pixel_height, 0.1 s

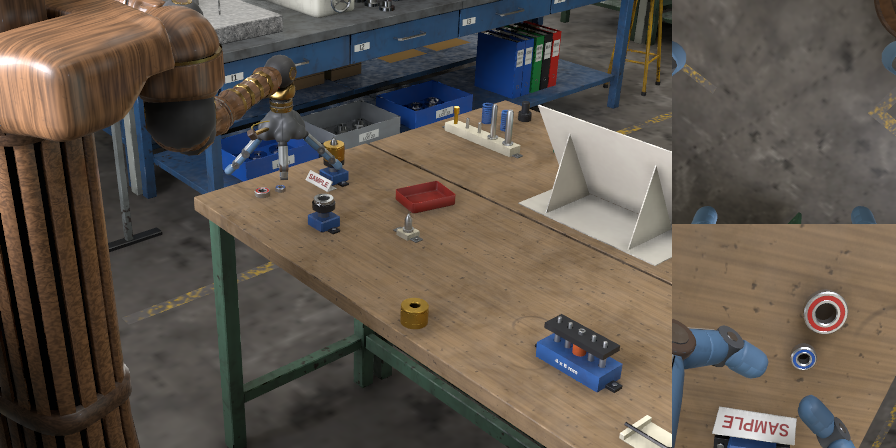R -142 1034 2290, 0 100 0, -8 0 100, 41, tips 0 -31 162, 143 0 160, 0 30 163, -146 0 158. L -720 803 2281, 10 99 11, 51 5 -86, 195, tips 0 110 179, 110 0 179, 0 -110 179, -110 0 179. Base. Camera 1094, 0 46 89, 100 0 0

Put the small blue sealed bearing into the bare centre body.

R282172061500481500501t500500500i504500496m500500500r500500499 L052092291 B500500500
